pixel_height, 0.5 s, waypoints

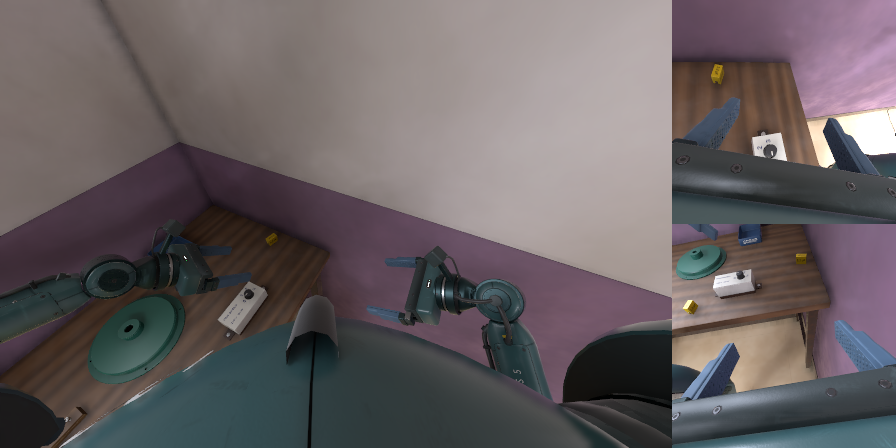R 103 455 227, -74 55 39, 43 -6 90, 110. L -238 454 282, 61 62 49, 67 -8 -73, 96. Base. Camera 640, 0 75 67, 100 0 0

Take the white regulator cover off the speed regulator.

R382284185 L233276156499489504500 B500500500
